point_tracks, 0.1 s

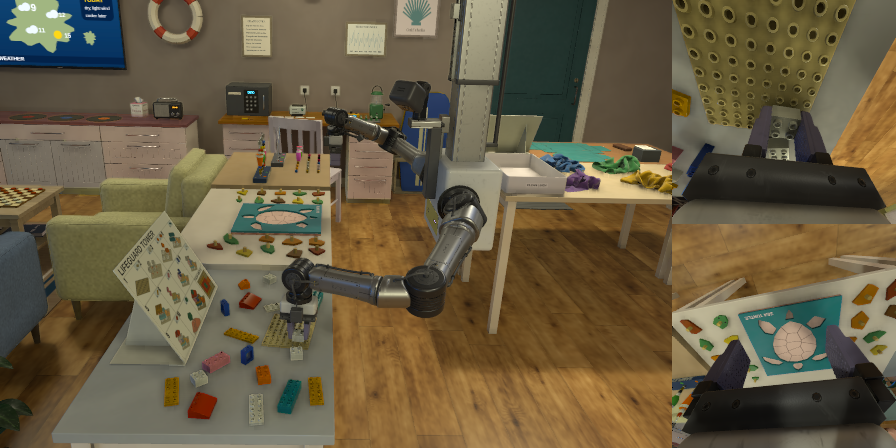R -4 -266 2208, -3 93 36, 1 36 -93, 94. L -101 295 1465, -3 93 36, 99 6 -9, 30. Base. Camera 832, 2 -93 -36
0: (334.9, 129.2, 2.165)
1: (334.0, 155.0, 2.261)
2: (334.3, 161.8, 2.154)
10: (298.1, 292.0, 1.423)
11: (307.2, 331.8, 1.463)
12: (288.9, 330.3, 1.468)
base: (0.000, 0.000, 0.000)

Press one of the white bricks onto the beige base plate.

0: (334.8, 129.2, 2.165)
1: (333.9, 155.0, 2.261)
2: (334.2, 161.8, 2.154)
10: (297.8, 292.6, 1.423)
11: (301.3, 331.9, 1.465)
12: (294.0, 331.3, 1.466)
